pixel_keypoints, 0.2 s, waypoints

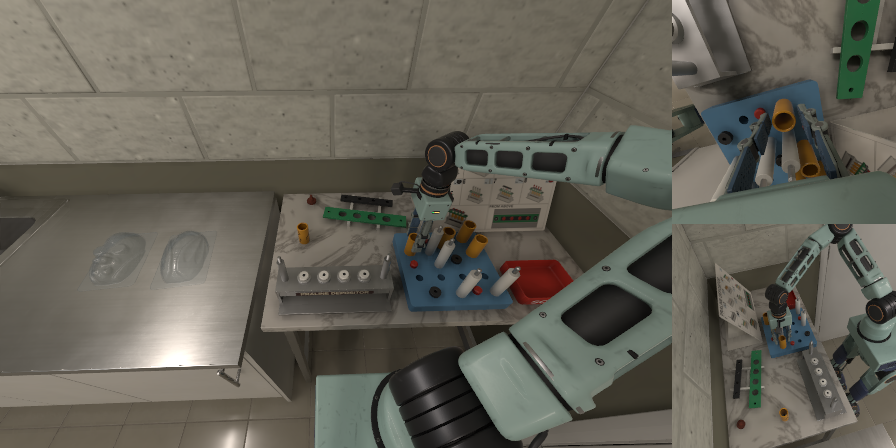R 227 41 708, 0 67 74, -3 -74 67, 48. Base. Camera 646, 0 -68 -74

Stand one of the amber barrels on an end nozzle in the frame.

R589475500579530509576510491
